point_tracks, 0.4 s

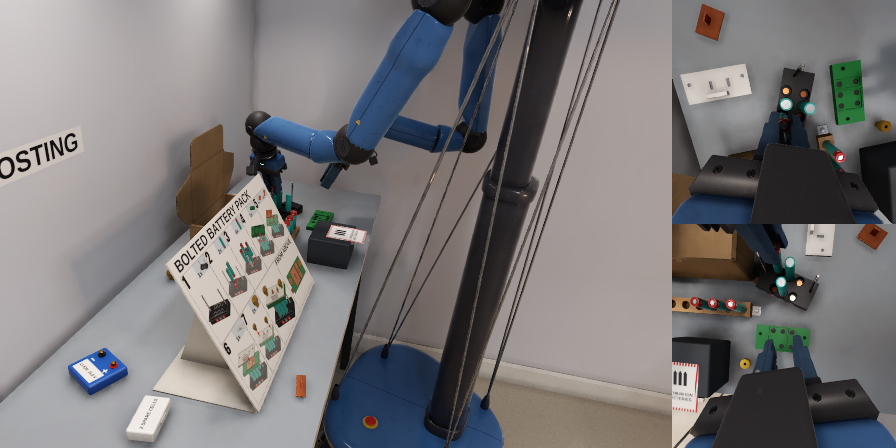R -30 -128 1444, -51 79 35, -7 -45 89, 26. L -188 -109 1449, 9 72 69, 85 30 -43, 17. Base. Camera 652, 10 -89 -44
0: (345.4, 147.5, 1.401)
1: (325.4, 183.7, 1.423)
2: (324.6, 178.1, 1.464)
10: (265.6, 154.8, 1.366)
11: (278.1, 188.7, 1.441)
12: (268.4, 185.3, 1.457)
base: (0.000, 0.000, 0.000)

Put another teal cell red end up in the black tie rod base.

0: (345.4, 147.5, 1.401)
1: (325.3, 183.7, 1.423)
2: (324.6, 178.1, 1.464)
10: (266.8, 157.2, 1.371)
11: (278.1, 190.6, 1.448)
12: (269.7, 187.5, 1.461)
